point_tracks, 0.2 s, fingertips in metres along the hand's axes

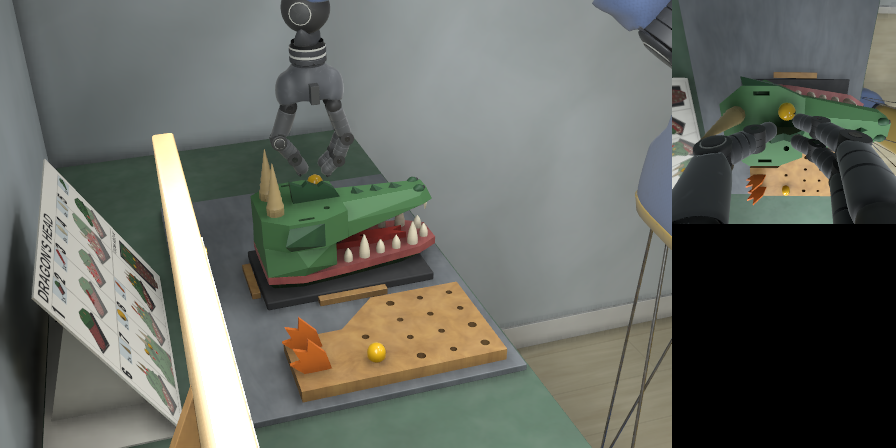R -39 -106 1394, 3 87 49, 97 -14 18, 19, tips 0 -21 176, 15 21 178, -15 20 178. Base. Camera 809, -3 -87 -49
0: (308.9, 94.6, 1.335)
1: (301.1, 162.6, 1.390)
2: (323.5, 159.8, 1.397)
3 thumb: (0.000, -0.021, 0.176)
4 index: (0.015, 0.021, 0.178)
5 middle: (-0.015, 0.020, 0.178)
base: (0.000, 0.000, 0.000)

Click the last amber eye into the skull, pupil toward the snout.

0: (317.0, 98.8, 1.289)
1: (306.0, 169.1, 1.345)
2: (334.5, 165.6, 1.353)
3 thumb: (0.000, -0.026, 0.176)
4 index: (0.015, 0.025, 0.178)
5 middle: (-0.015, 0.024, 0.178)
